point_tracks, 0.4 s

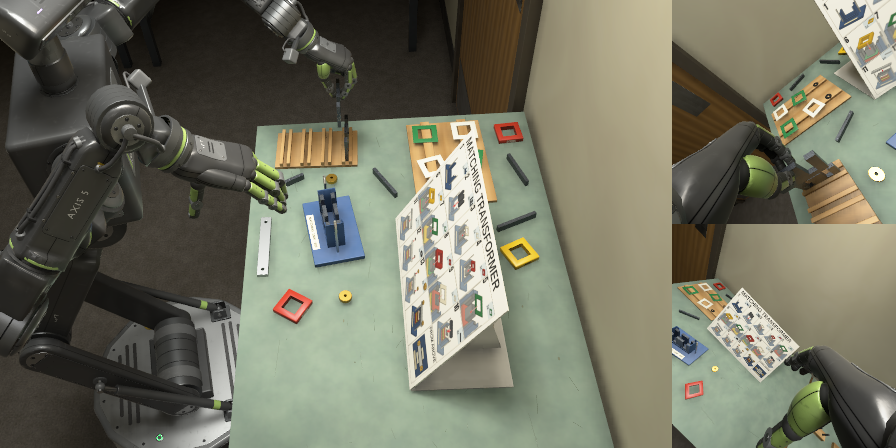R -139 -30 994, 6 64 77, 97 -21 10, 96, tips 15 -12 123, 21 106 124, 4 106 125, -13 107 122, -28 104 102. L 3 -299 1621, 6 64 76, -100 5 4, 2, tips 15 -39 125, 24 -57 125, 7 -57 125, -10 -42 56, -22 -42 51. Base. Camera 1234, -6 -64 -77
0: (218.7, 138.4, 0.902)
1: (193.6, 210.0, 0.989)
2: (275.7, 192.7, 1.000)
3: (0.015, -0.012, 0.123)
4: (0.021, 0.106, 0.124)
5: (0.004, 0.106, 0.125)
6: (-0.013, 0.107, 0.122)
7: (-0.028, 0.104, 0.102)
10: (332.9, 47.1, 1.530)
11: (331.4, 91.4, 1.622)
12: (341.3, 90.8, 1.621)
13: (0.015, -0.039, 0.125)
14: (0.024, -0.057, 0.125)
15: (0.007, -0.057, 0.125)
16: (-0.010, -0.042, 0.056)
17: (-0.022, -0.042, 0.051)
base: (0.000, 0.000, 0.000)

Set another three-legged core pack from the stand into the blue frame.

0: (219.5, 140.0, 0.902)
1: (194.2, 211.3, 0.988)
2: (276.4, 194.0, 1.000)
10: (344.8, 73.2, 1.470)
11: (343.8, 117.7, 1.562)
12: (352.9, 116.7, 1.562)
13: (0.018, -0.062, 0.115)
14: (0.022, -0.047, 0.121)
15: (0.006, -0.045, 0.120)
16: (-0.010, -0.042, 0.057)
17: (-0.021, -0.042, 0.051)
